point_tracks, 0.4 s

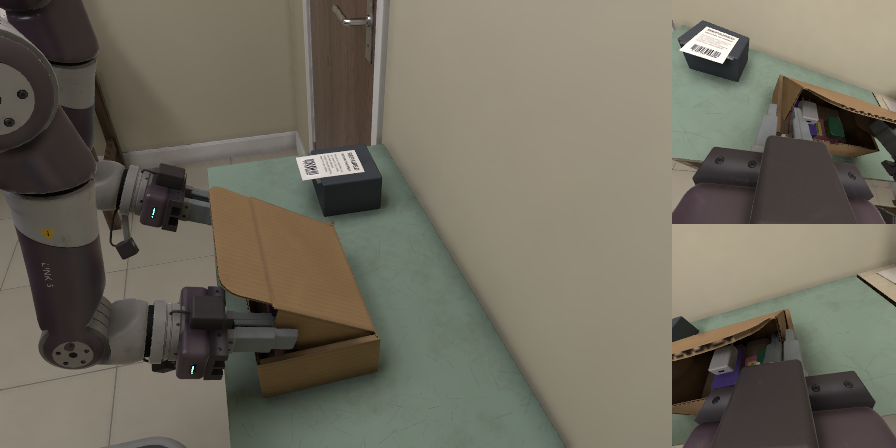R -61 131 609, 93 9 35, 20 69 -70, 7. L -155 -16 757, 92 21 34, 20 50 -85, 22. Base. Camera 596, -1 -76 -64
0: (180.0, 330.3, 0.567)
1: (282.6, 322.8, 0.618)
2: (285.4, 341.3, 0.600)
10: (147.0, 193.4, 0.717)
11: (231.2, 218.8, 0.740)
12: (230.5, 205.5, 0.775)
base: (0.000, 0.000, 0.000)

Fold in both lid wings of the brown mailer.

0: (180.7, 329.6, 0.568)
1: (283.4, 324.5, 0.617)
2: (285.5, 338.4, 0.603)
10: (146.0, 155.7, 0.739)
11: (220.3, 196.4, 0.742)
12: (223.6, 189.4, 0.789)
